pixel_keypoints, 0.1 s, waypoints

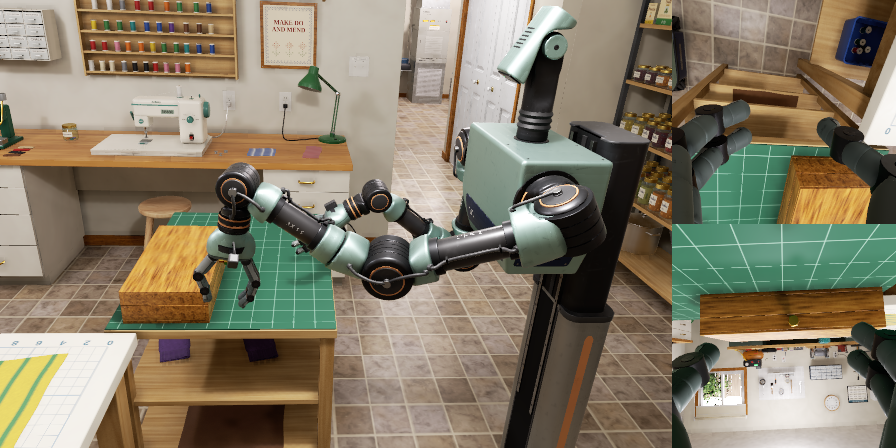R -99 34 1408, -88 46 12, 9 40 -91, 100, tips 0 -59 145, 12 58 147, -12 58 146. L -218 142 1042, -18 91 38, -97 -10 -22, 50, tips 0 34 145, 12 -33 146, -12 -33 146. Base. Camera 1582, 3 -92 -40

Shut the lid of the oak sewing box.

done
